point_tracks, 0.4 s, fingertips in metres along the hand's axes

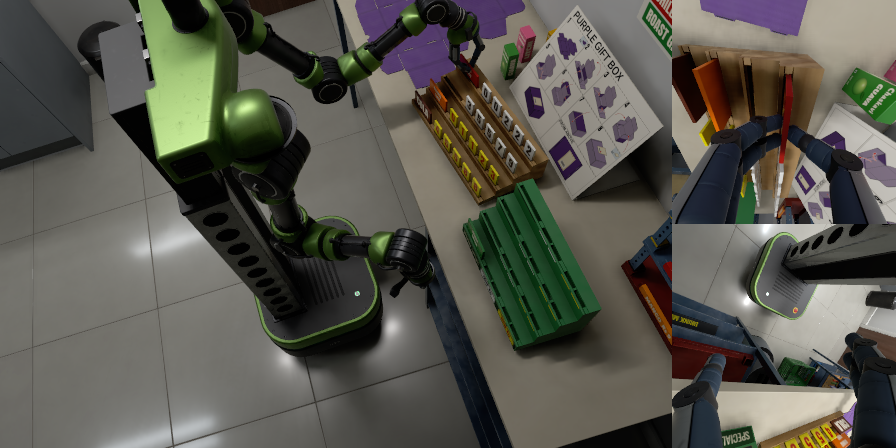R 167 111 1365, -17 5 98, -77 -63 -10, 126, tips 0 -75 146, 12 74 147, -12 74 147. L 381 -458 1533, 31 61 73, 90 -44 -2, 1, tips 0 10 144, 12 -8 146, -12 -8 146. Base. Camera 2210, -15 -44 -89
0: (415.2, 268.1, 1.247)
1: (421.8, 284.1, 1.372)
2: (378.5, 248.6, 1.357)
3 thumb: (0.000, -0.075, 0.146)
4 index: (0.012, 0.074, 0.147)
5 middle: (-0.012, 0.074, 0.147)
10: (461.7, 26.8, 1.445)
11: (470.8, 61.8, 1.533)
12: (464.2, 65.1, 1.533)
13 thumb: (0.000, 0.010, 0.144)
14 index: (0.012, -0.008, 0.146)
15 middle: (-0.012, -0.008, 0.146)
base: (0.000, 0.000, 0.000)

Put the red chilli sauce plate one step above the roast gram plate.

0: (415.2, 268.0, 1.247)
1: (421.9, 284.1, 1.372)
2: (378.5, 248.6, 1.357)
10: (462.0, 19.1, 1.411)
11: (471.3, 55.4, 1.499)
12: (464.8, 58.6, 1.499)
13 thumb: (0.000, -0.002, 0.139)
14 index: (0.012, 0.002, 0.142)
15 middle: (-0.012, 0.002, 0.142)
